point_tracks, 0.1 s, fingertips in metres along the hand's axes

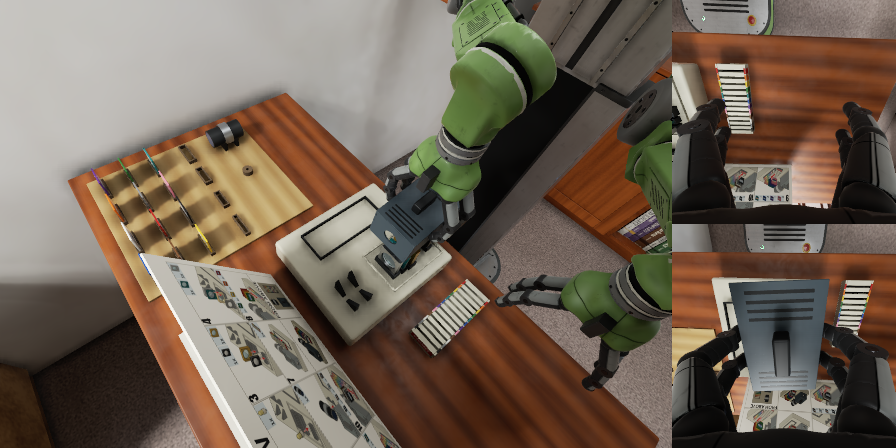R 140 -24 547, -9 48 87, 66 69 -31, 79, tips 18 -50 147, 18 45 147, -18 46 147, -18 -49 146. L 319 160 491, -8 54 84, 63 68 -38, 126, tips 18 74 147, 18 -74 147, -18 -74 147, -18 74 147. Base. Camera 623, 8 -54 -83
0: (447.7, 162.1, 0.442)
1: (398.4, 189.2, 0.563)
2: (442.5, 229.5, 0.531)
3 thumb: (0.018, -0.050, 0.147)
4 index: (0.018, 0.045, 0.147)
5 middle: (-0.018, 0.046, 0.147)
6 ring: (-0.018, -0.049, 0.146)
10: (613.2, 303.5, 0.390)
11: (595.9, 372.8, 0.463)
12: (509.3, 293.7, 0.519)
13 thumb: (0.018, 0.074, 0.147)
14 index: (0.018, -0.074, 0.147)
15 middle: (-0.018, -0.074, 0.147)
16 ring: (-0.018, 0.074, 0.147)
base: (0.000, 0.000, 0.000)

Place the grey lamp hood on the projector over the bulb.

0: (449.5, 178.0, 0.451)
1: (404.9, 204.3, 0.569)
2: (440.4, 239.4, 0.541)
3 thumb: (0.018, -0.043, 0.147)
4 index: (0.018, 0.029, 0.146)
5 middle: (-0.018, 0.030, 0.146)
6 ring: (-0.018, -0.030, 0.145)
10: (613.3, 303.4, 0.391)
11: (596.0, 372.8, 0.463)
12: (509.3, 293.7, 0.519)
